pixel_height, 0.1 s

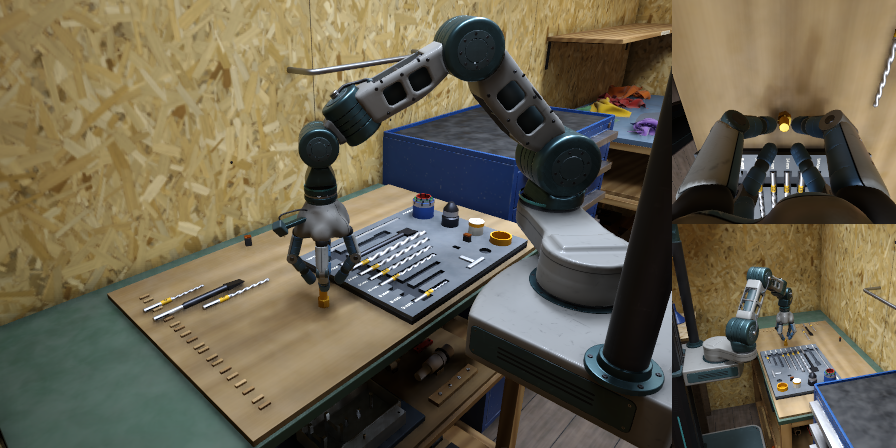R -36 490 830, 0 100 0, 3 0 100, 34, tips 0 -27 158, 27 0 158, 0 27 157, -27 0 158. Base. Camera 567, -1 42 91, 100 3 0

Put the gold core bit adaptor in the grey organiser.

R323282061500500500499i501500500m500500500r500500500 B500500500
